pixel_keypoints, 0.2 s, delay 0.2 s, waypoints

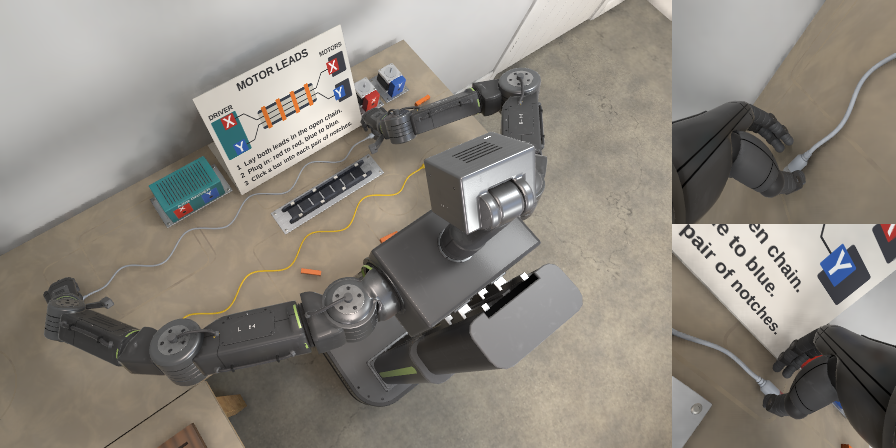R 104 -270 1285, 4 24 97, -56 -80 22, 26, tips 12 19 105, 20 56 106, 5 58 106, -8 34 55, -18 33 50. L -631 180 1068, -23 40 89, 55 81 -22, 30, tips 13 -18 104, 20 -60 105, 5 -61 105, -8 -34 55, -17 -33 50. Base. Camera 1133, 6 -35 -94

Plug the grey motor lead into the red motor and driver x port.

R535338514537372514531361511t500508499i500487499m500490499r500500499l501500498 L230590518248620517242600515t500496500i500507500m500507500r500500500l500500500 B500500500
